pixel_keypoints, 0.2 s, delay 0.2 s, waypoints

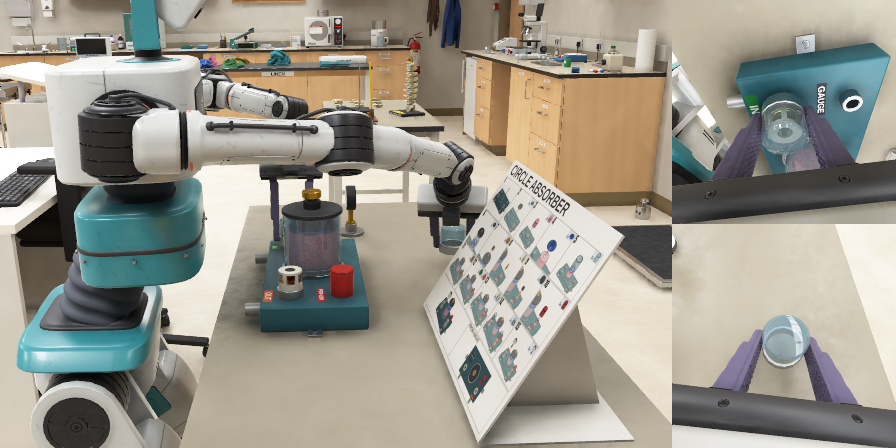R 241 35 1449, 14 55 82, 98 5 -20, 54. L -88 21 1434, 3 99 -12, 100 -2 4, 54. Base. Camera 506, -1 -96 -29

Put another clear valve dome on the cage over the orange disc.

R611407448590463450624464455 L455428500472513500440515500 B500500500
